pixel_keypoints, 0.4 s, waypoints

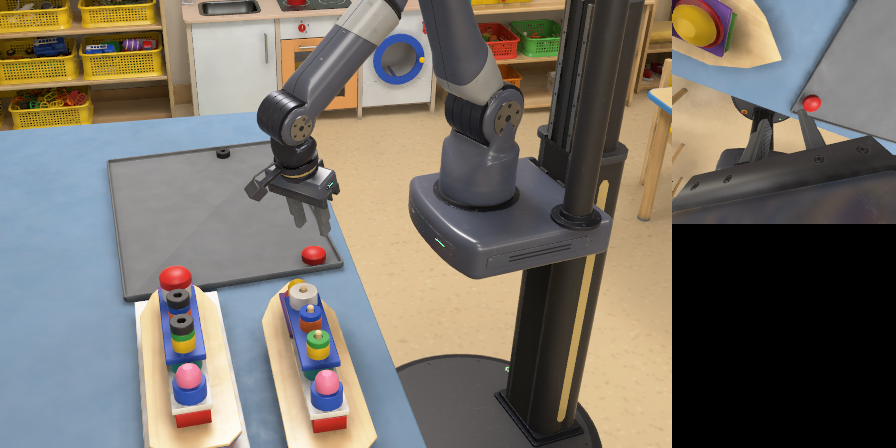R -40 -1 1410, 16 70 69, -83 -28 48, 39. Base. Camera 865, 0 -86 -51

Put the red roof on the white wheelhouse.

R462424573493503569459486573 B500500500
